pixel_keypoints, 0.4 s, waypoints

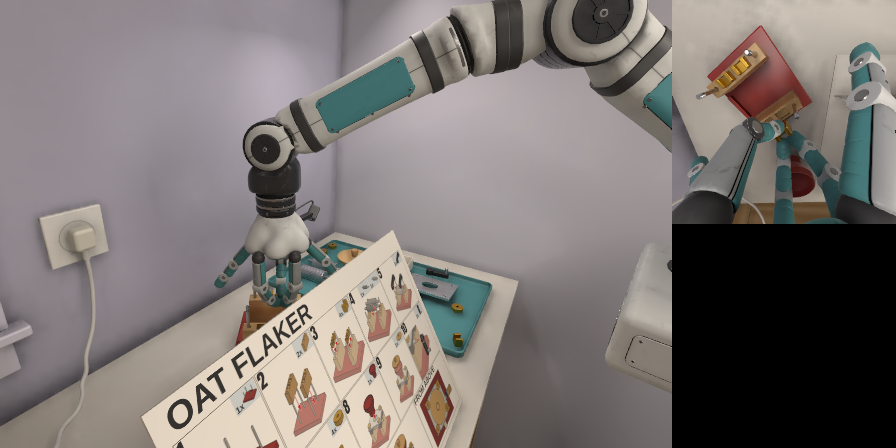R -93 119 625, -1 93 37, 8 37 -92, 9, tips 0 -12 147, 102 -33 138, 7 10 147, -8 10 146, -106 -34 135. Base. Camera 1259, 4 -93 -36

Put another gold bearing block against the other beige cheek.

R442539521445628512444639527t500505498i500500500m498496498r501498499l500500500 B500500500
